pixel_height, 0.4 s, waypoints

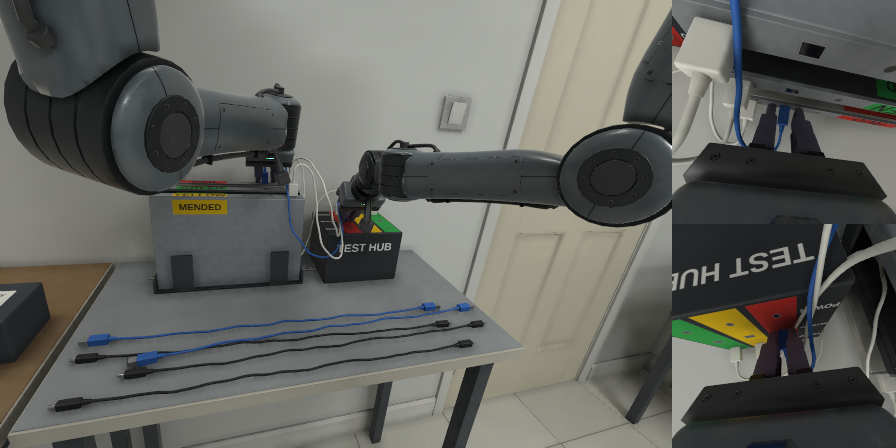R 52 254 757, -21 70 68, -96 -1 -29, 14. L -148 173 748, -20 70 69, -96 1 -30, 24. Base. Camera 405, 3 35 94, 100 -10 0

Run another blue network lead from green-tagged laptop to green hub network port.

R347214154498497497515 L264175233497503502500 B500500500
